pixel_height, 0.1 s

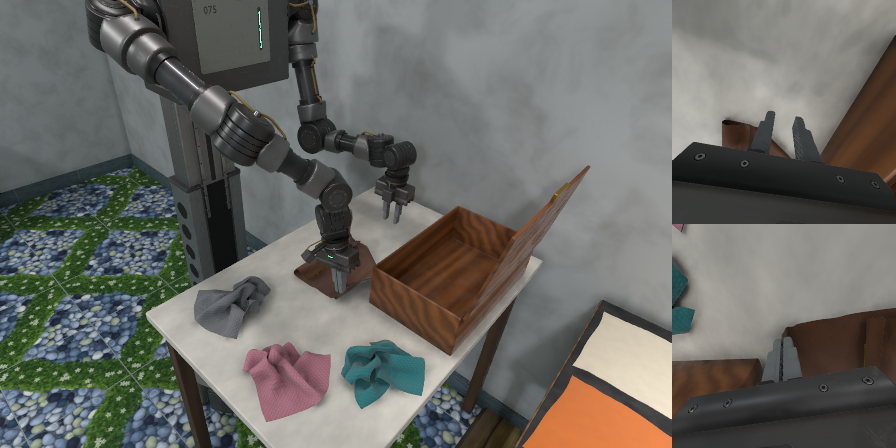R 41 780 836, 13 98 -12, -76 18 63, 2. L 198 732 1101, 0 100 0, 79 0 -62, 26. Base. Camera 822, 2 57 82, 100 -4 0

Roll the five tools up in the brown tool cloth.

R340286042500500500499 L388220086500487500500 B500500500
